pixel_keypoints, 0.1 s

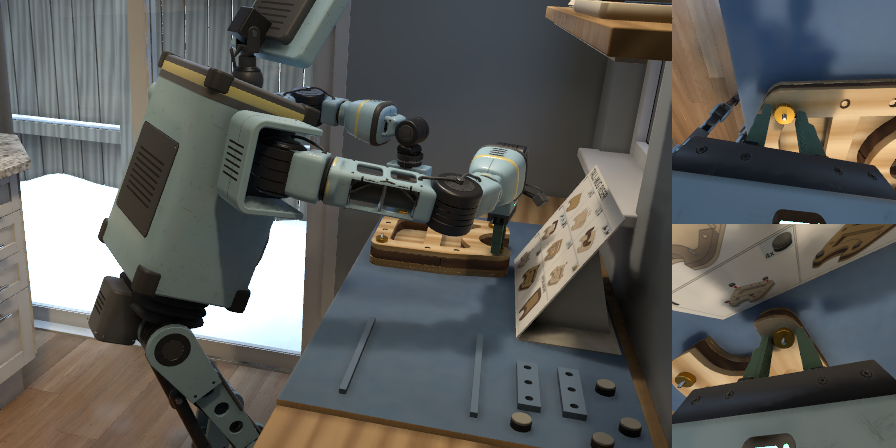R 377 51 1611, -6 94 33, -39 28 -87, 34. L 185 -42 1842, -5 94 33, 89 20 -42, 34. Base. Camera 638, 5 -94 -33

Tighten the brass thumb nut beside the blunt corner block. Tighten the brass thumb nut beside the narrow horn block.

R666457500655525501663537499 L572410500578476507558474493 B500500500
